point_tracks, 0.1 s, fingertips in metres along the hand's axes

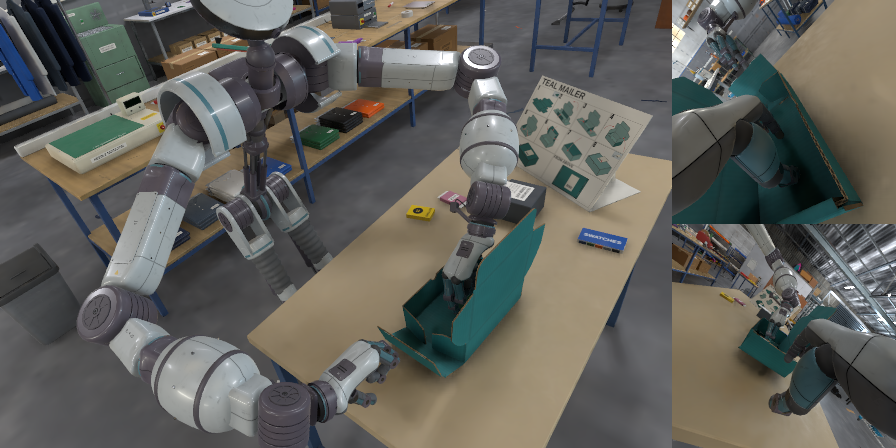R 90 305 855, 55 48 69, 54 -83 14, 43, tips 21 14 153, 22 101 155, 9 54 93. L 326 184 1087, 28 83 48, 70 -52 50, 37, tips 25 -20 154, 22 -101 155, 9 -55 93. Base. Camera 1673, -17 -78 -60
0: (348.5, 361.7, 0.773)
1: (372.0, 391.2, 0.851)
2: (388.8, 363.2, 0.860)
3 thumb: (0.021, 0.014, 0.153)
4 index: (0.022, 0.101, 0.155)
5 middle: (0.009, 0.054, 0.093)
10: (457.9, 258.4, 1.029)
11: (470.7, 289.5, 1.101)
12: (458.3, 303.2, 1.073)
13 thumb: (0.025, -0.020, 0.154)
14 index: (0.022, -0.101, 0.155)
15 middle: (0.009, -0.055, 0.093)
base: (0.000, 0.000, 0.000)

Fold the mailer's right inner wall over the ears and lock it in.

0: (356.5, 363.6, 0.794)
1: (378.9, 391.9, 0.872)
2: (394.8, 365.3, 0.881)
3 thumb: (0.021, 0.016, 0.153)
4 index: (0.022, 0.099, 0.155)
5 middle: (0.009, 0.054, 0.092)
10: (459.3, 263.1, 1.043)
11: (472.8, 292.6, 1.117)
12: (457.8, 308.5, 1.083)
13 thumb: (0.022, -0.010, 0.154)
14 index: (0.022, -0.104, 0.155)
